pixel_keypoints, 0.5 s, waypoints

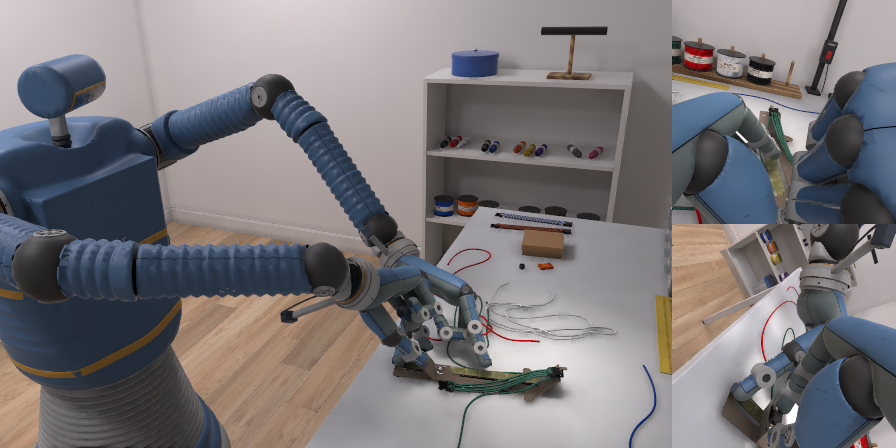R 164 234 1134, 57 79 22, 34 -47 81, 6, tips 26 51 197, 29 95 200, 11 71 103, -18 68 92. L 209 254 1162, -7 92 -39, -97 4 25, 96, tips 26 10 198, 27 -154 201, 11 -70 120, -18 -65 106. Camera 729, -4 -92 -39

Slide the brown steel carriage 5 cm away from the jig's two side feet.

R556610498589687501591677496t501505499i501496499m500500500r500499501 L610605497583693496640694498t500500500i500495498m500500500r500500500
